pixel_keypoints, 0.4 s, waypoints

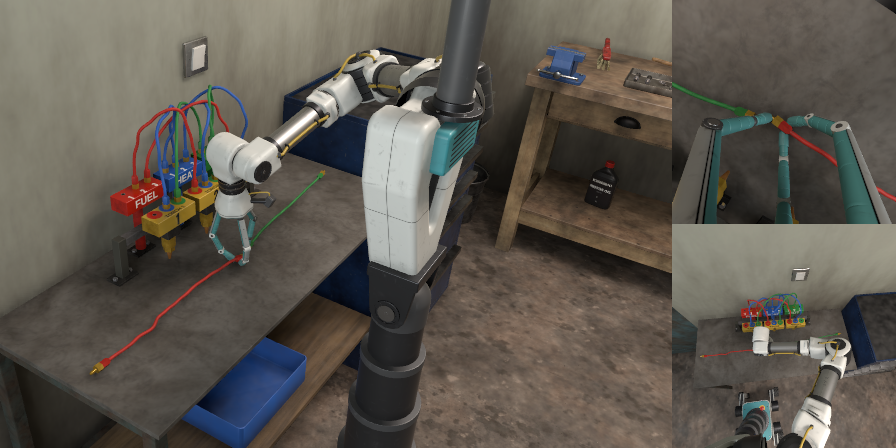R -231 81 1565, -3 79 62, -50 53 -69, 22, tips 0 -27 199, 11 5 199, -11 5 199. Base. Camera 929, 8 -84 -53

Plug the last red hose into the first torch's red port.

R391501488406543495399556504t500501499i497498499m504499499 B500500500
